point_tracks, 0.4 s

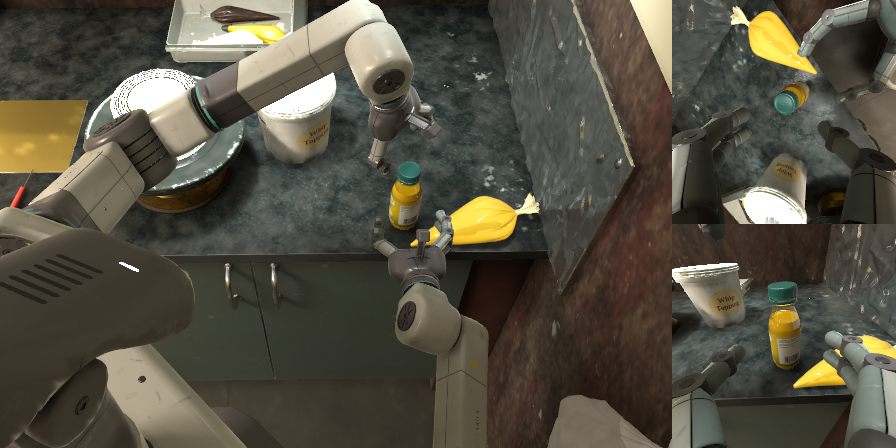R 130 -2 1143, -1 -64 77, 100 -1 1, 88, tips 0 -52 145, 12 53 147, -12 53 147. L 111 -128 1078, 22 37 90, -63 76 -16, 74, tips 0 47 146, 12 -45 146, -12 -45 146. Camera 1033, 0 -58 -82
0: (416.6, 269.1, 1.051)
1: (378.5, 222.0, 1.143)
2: (439.8, 221.4, 1.143)
3: (0.000, -0.052, 0.145)
4: (0.012, 0.053, 0.147)
5: (-0.012, 0.053, 0.147)
10: (391.3, 107.3, 0.970)
11: (384.2, 167.2, 1.070)
12: (419.4, 125.1, 1.085)
13: (0.000, 0.047, 0.146)
14: (0.012, -0.045, 0.146)
15: (-0.012, -0.045, 0.146)

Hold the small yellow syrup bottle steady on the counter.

0: (410.9, 248.5, 1.109)
1: (378.9, 205.3, 1.201)
2: (429.6, 204.7, 1.202)
3: (0.000, -0.043, 0.145)
4: (0.012, 0.046, 0.147)
5: (-0.012, 0.046, 0.147)
10: (391.3, 107.1, 0.970)
11: (384.1, 167.1, 1.071)
12: (419.5, 124.8, 1.086)
